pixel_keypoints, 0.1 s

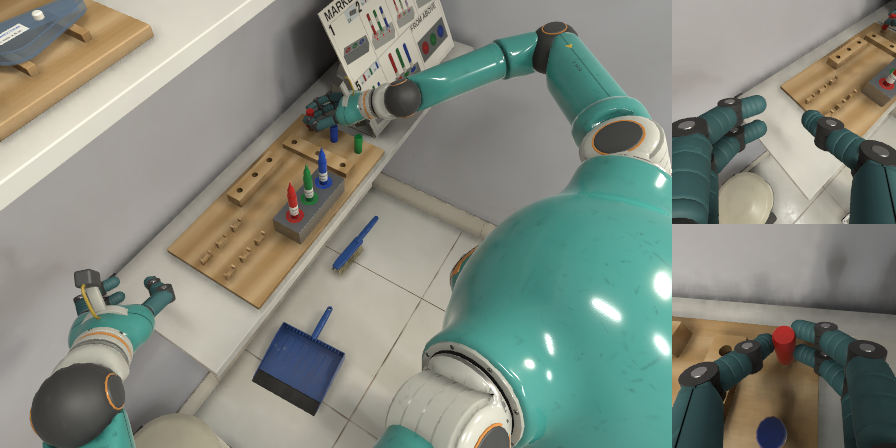R -54 -246 1066, -79 0 61, 40 -76 51, 13, tips 0 -15 146, 12 14 147, -12 15 147. L -276 87 638, -20 -32 93, 97 -20 14, 29, tips 0 24 145, 12 -23 146, -12 -22 146. Base. Camera 790, -2 -57 -82

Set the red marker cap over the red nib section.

R518315474472332479476323473t500506498i500495499m500495499 L275665500317588500276601499t500500500i500499500m500500500
